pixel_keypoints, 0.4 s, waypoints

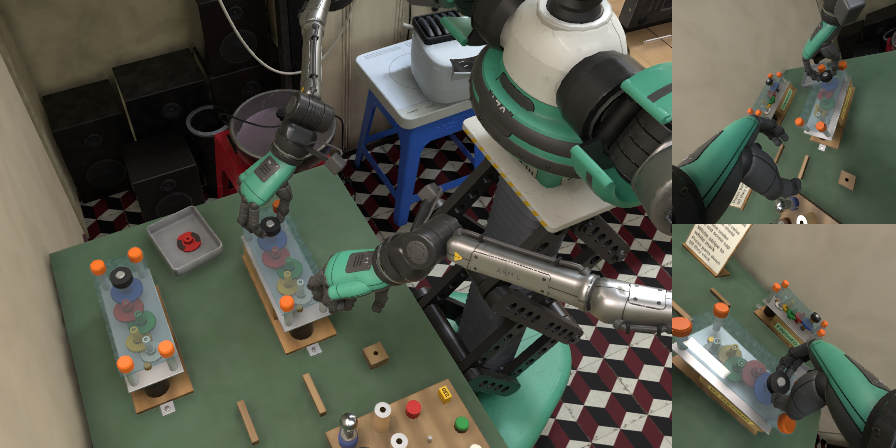R -120 -1 1208, 0 65 76, -82 44 -37, 27, tips 14 24 124, 24 67 125, 7 65 125, -10 42 56, -22 41 51. L 24 113 1005, 1 63 77, 96 20 -18, 59, tips 15 -10 125, 24 -84 125, 7 -84 126, -10 -40 66, -22 -40 59. Base. Camera 1085, 0 -63 -77

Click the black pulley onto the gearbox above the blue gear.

R427427499440490497424502502t504532489i497483495m499485494r500500500l501499501 L516539500543620500489602500t500500500i500500500m500500500r500500500l500500499 B500500500
